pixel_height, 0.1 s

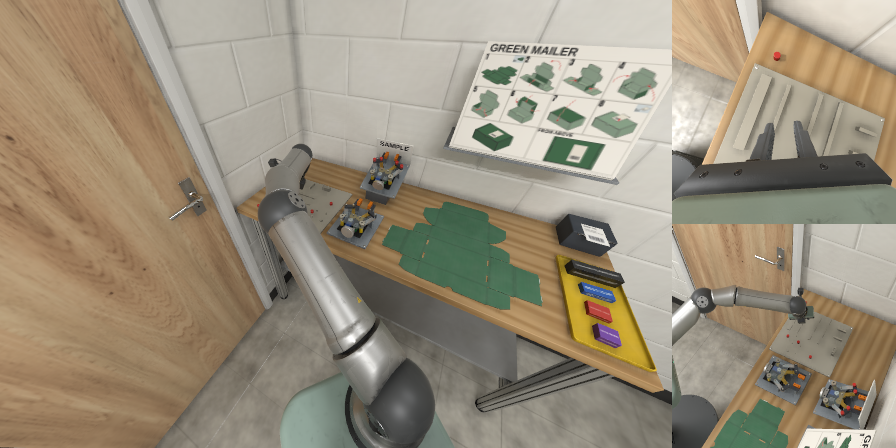R -200 561 751, -37 91 20, 7 -19 98, 27. Base. Head -21 44. Camera 627, 0 69 72, 100 0 0

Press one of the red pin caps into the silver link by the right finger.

R274195060495520513500 E501500
